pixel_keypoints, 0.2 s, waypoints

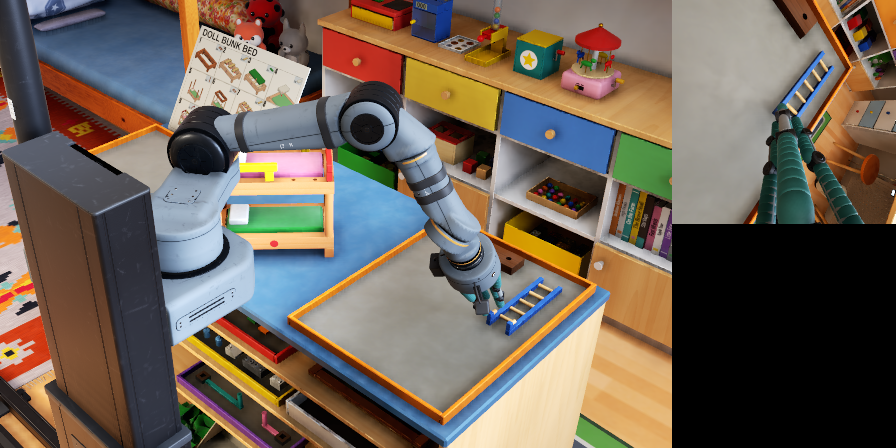R 297 151 1651, 35 49 80, 59 -78 22, 23. Base. Camera 1106, 1 -83 -55

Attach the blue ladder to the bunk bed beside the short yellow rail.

R637578503646632502658605502 B500500500
